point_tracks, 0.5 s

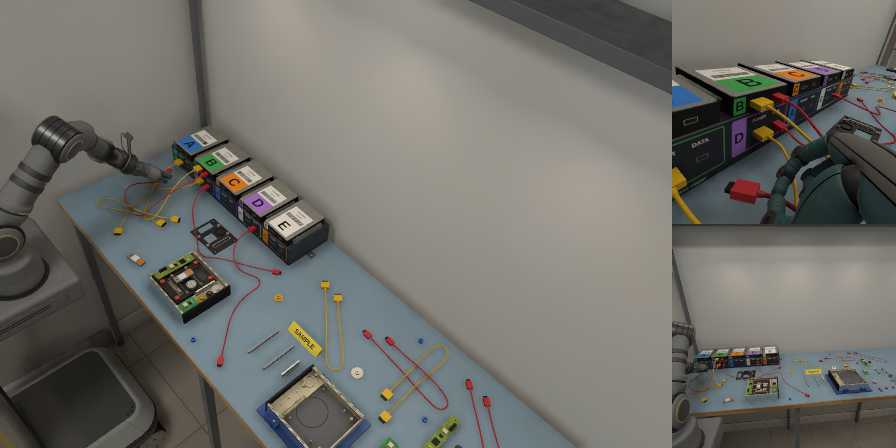R -544 -145 1681, 20 21 96, 88 39 -27, 0, tips 16 31 91, 18 42 92, 5 38 54. Base. Camera 1203, 10 -69 -72
0: (143.4, 165.6, 1.566)
1: (161.6, 176.3, 1.683)
2: (166.6, 178.6, 1.678)
3: (0.016, 0.031, 0.091)
4: (0.018, 0.042, 0.092)
5: (0.005, 0.038, 0.054)
base: (0.000, 0.000, 0.000)

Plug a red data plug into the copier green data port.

0: (154.9, 163.8, 1.600)
1: (174.7, 174.3, 1.716)
2: (179.1, 176.9, 1.709)
3: (0.015, 0.036, 0.088)
4: (0.017, 0.037, 0.088)
